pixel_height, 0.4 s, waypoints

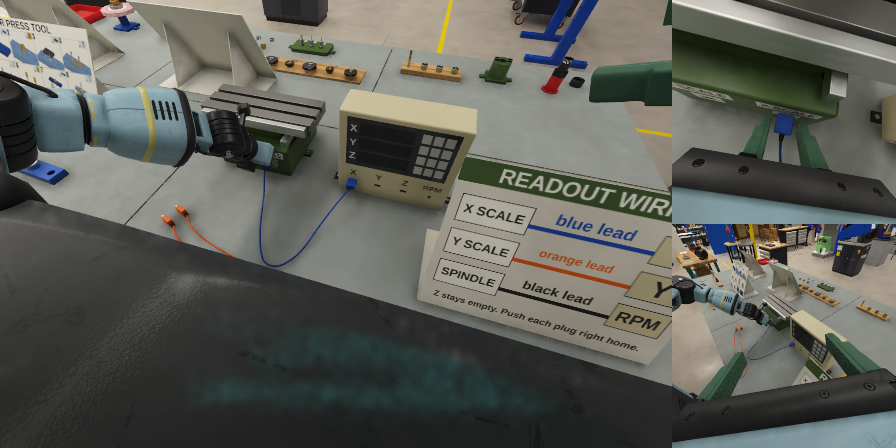R 224 83 220, -55 44 71, 73 -16 66, 110. L -188 513 585, 15 82 55, 96 2 -29, 36. Base. Head 17 54. Camera 575, 0 80 59, 100 0 0

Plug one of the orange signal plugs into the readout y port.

R657041492500500500500 L242161105497466500500 B500500500
